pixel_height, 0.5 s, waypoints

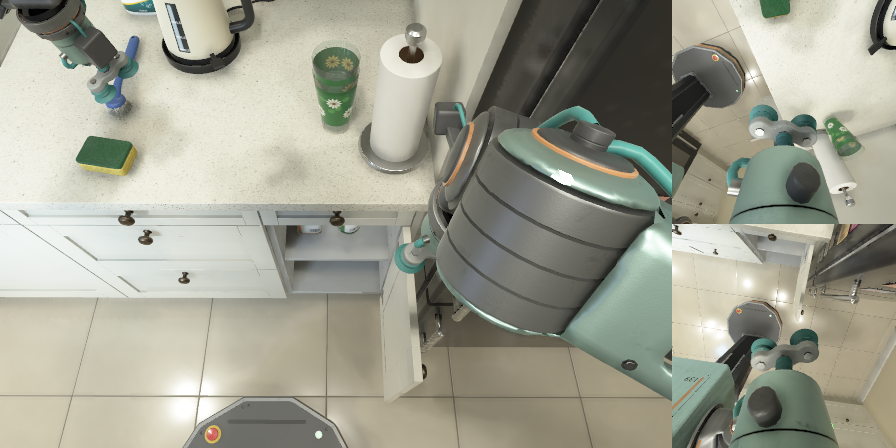R 100 415 178, -6 99 14, 92 0 38, 40. L -310 449 452, 15 99 8, 54 -15 83, 40. Camera 1178, 0 89 45, 100 0 0

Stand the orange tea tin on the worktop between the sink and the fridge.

R430250763 L206181630557500479500
